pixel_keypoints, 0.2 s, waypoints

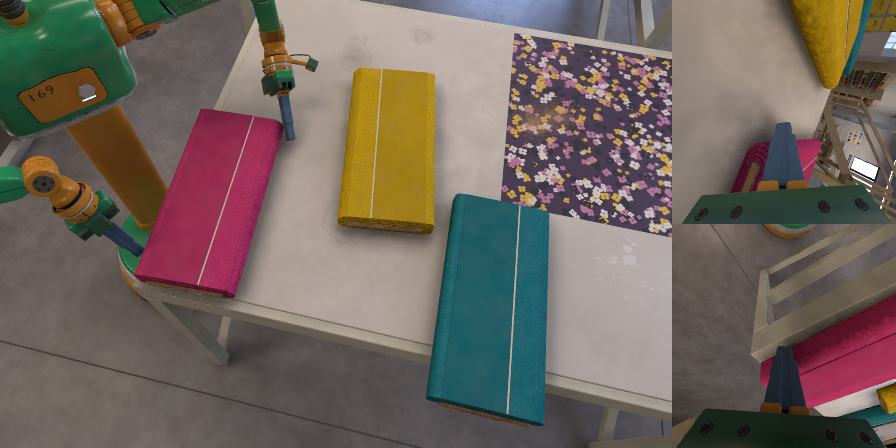R -397 50 936, 36 56 75, 71 -68 17, 0. L -105 -203 1077, 17 98 9, 38 2 -92, 0. Camera 1672, 1 -46 -89

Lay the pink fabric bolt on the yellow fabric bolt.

R253497491295553492303543492 L433284505441361502437363508
